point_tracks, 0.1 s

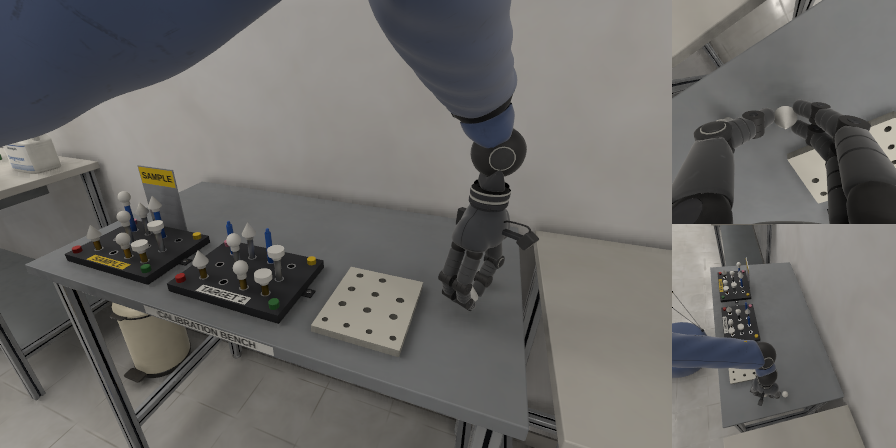R 249 125 663, 2 89 46, -81 28 -51, 22, tips 0 -23 176, 15 21 178, -15 21 178. Base. Camera 462, -2 -89 -45
0: (480.7, 233.8, 0.608)
1: (476.5, 286.4, 0.674)
2: (462.4, 294.9, 0.653)
3: (0.000, -0.023, 0.176)
4: (0.015, 0.021, 0.178)
5: (-0.015, 0.021, 0.178)
base: (0.000, 0.000, 0.000)

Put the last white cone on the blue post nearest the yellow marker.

0: (457.5, 216.9, 0.610)
1: (453.0, 272.4, 0.672)
2: (443.6, 277.5, 0.659)
3: (0.000, -0.016, 0.174)
4: (0.015, 0.017, 0.176)
5: (-0.015, 0.014, 0.177)
